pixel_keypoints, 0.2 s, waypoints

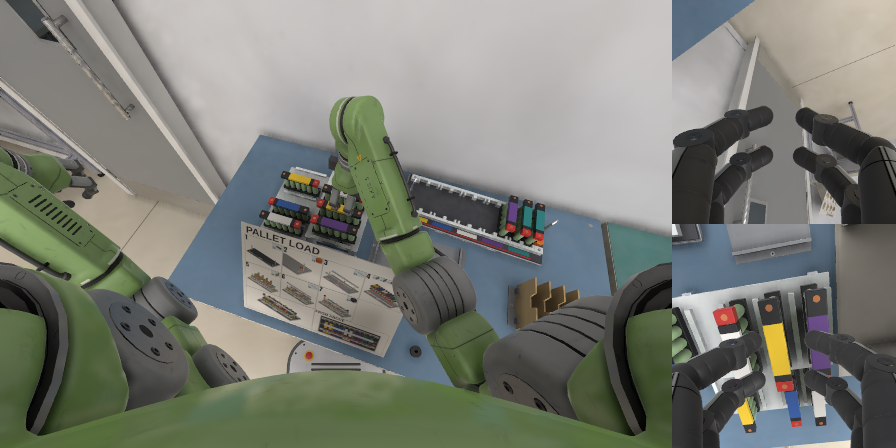R 31 -61 685, -2 45 89, -44 80 -41, 33, tips 18 -24 147, 18 24 147, -18 24 147, -18 -24 147. L -518 -63 526, -32 7 94, -76 57 -30, 17, tips 18 16 146, 18 -17 147, -18 -17 146, -18 16 146. Base. Head 0 62. Camera 818, 0 -47 -88

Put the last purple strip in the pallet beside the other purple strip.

R499441519502471513496493516i500500500m500500500r500500500 L188429500223459498247442502t500500500i500500500m500500500r500500500 E501500
